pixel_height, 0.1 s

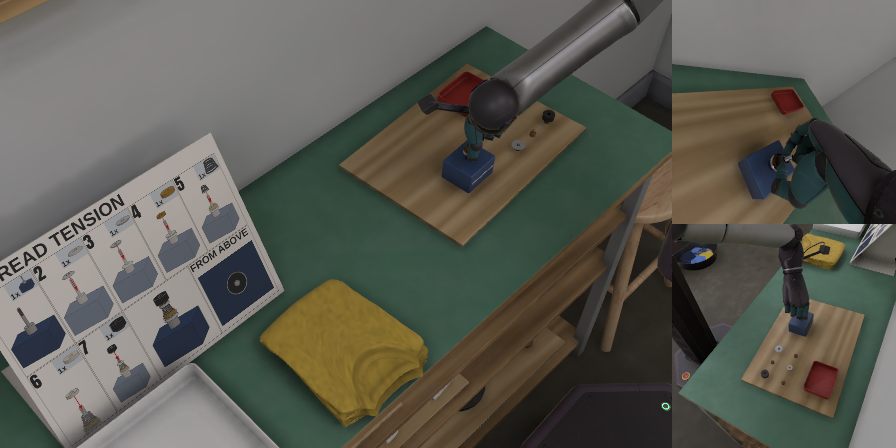R 241 1108 1121, 0 100 0, 16 0 99, 6, tips 18 31 106, 18 60 108, 6 43 74, -10 40 66, -22 39 60. Base. Camera 1186, 0 76 65, 100 0 0

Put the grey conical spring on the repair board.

R472147078500500500495t500503500i501495500m500500499r500500500l500500500 B500500500
